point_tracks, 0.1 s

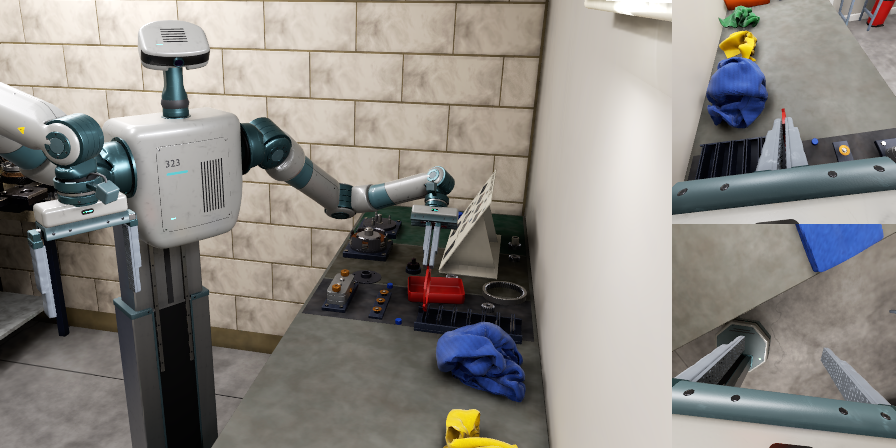R -396 117 1035, -1 94 34, -75 22 -62, 128. L 254 107 1739, -18 90 -41, -97 -9 23, 6. Base. Camera 880, 1 -94 -34
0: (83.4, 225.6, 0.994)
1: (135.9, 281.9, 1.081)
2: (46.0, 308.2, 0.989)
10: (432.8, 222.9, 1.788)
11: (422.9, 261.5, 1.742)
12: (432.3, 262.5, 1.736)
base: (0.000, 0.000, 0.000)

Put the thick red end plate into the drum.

0: (83.0, 225.8, 0.993)
1: (135.5, 282.1, 1.080)
2: (45.6, 308.5, 0.989)
10: (431.9, 203.2, 1.757)
11: (424.7, 240.7, 1.701)
12: (432.2, 241.4, 1.698)
